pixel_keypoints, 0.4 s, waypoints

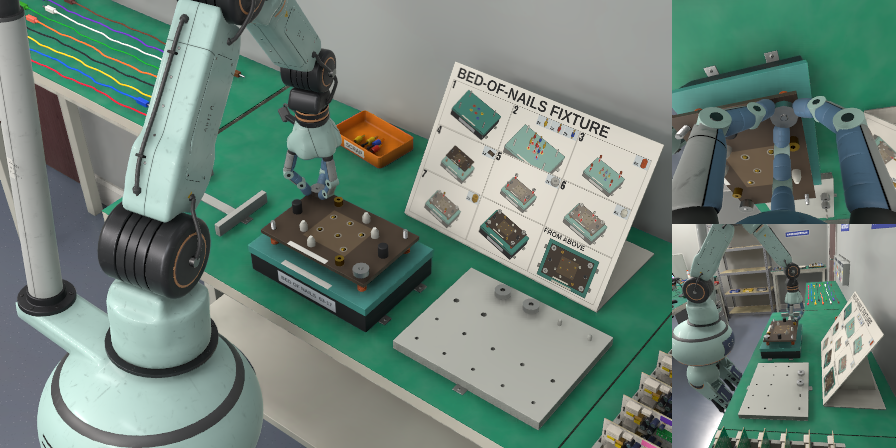R -33 -67 1917, 5 77 64, 99 -12 6, 21, tips 0 -19 146, 16 9 146, -17 7 145. Base. Camera 2081, -5 -77 -64

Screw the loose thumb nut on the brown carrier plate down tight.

R477363500469446500494442500t500497500i502502500m497501500 B499500500
